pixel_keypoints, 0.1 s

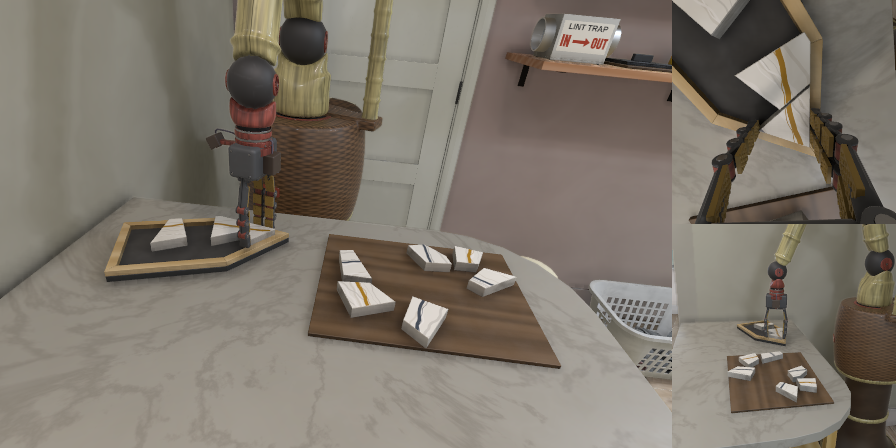R -161 10 764, -9 87 48, 31 -43 85, 64. Base. Camera 432, 9 -87 -48

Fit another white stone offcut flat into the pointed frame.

R418422500406524491429491507 B500500500
